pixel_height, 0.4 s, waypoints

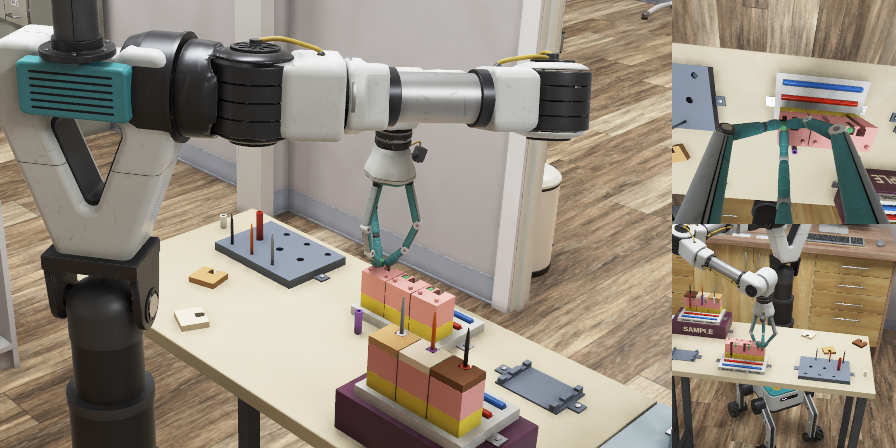R 100 803 1579, -4 100 -4, 35 -2 -94, 8, tips 0 -11 199, 9 5 199, -8 5 200. Base. Camera 902, 1 42 91, 100 -3 0

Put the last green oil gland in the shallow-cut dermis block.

R381257100500500500504t500498500i502501500m499501500 B500500500
